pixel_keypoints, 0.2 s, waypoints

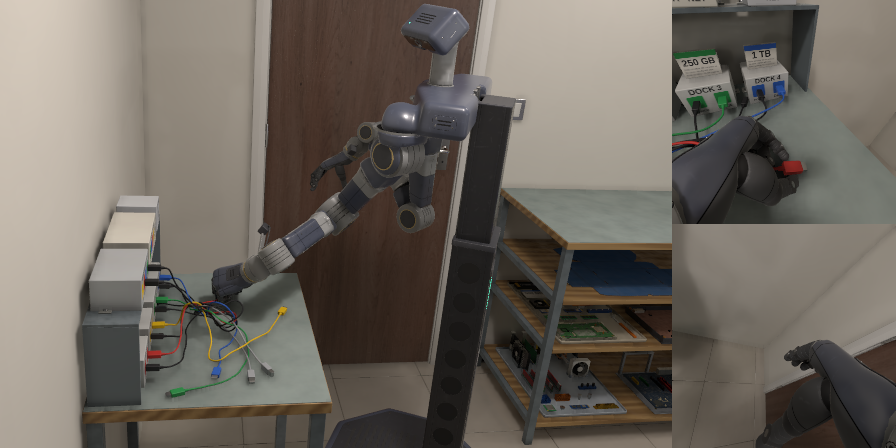R -20 -111 2238, -8 93 36, -95 -18 26, 96, tips 15 -12 123, 21 106 124, 4 106 125, -13 107 122, -28 104 102. L -279 173 1765, -12 54 83, 99 3 13, 12, tips 15 -28 125, 15 -66 125, 7 -44 74, -10 -41 65, -21 -39 60. Base. Camera 834, 8 -93 -36

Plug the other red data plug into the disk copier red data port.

R496396500 L392564501400598501385598500t500500500i500500500m500500500r500500500l501500499 B500500500
